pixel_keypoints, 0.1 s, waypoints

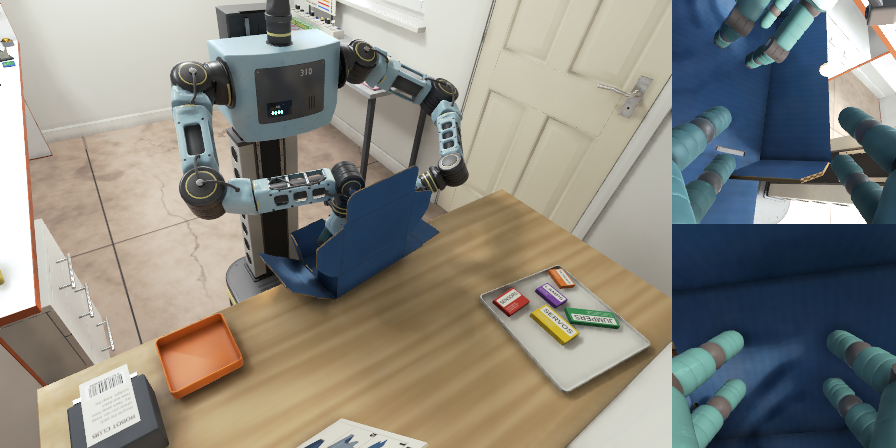R 14 69 985, -5 75 66, 84 -32 43, 53, tips 19 -34 131, 19 36 131, -19 36 131, -19 -35 130. L 117 -38 1030, -86 47 21, -49 -87 -4, 69, tips 19 43 131, 19 -42 131, -19 -43 131, -19 43 131. Base. Camera 1513, 5 -75 -66

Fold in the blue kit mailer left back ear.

R506473472493534476514523472t500503500i500491500m500491500r500504500 L581448502533456501550503503t500500500i500489499m500500500r500500500 B500500500
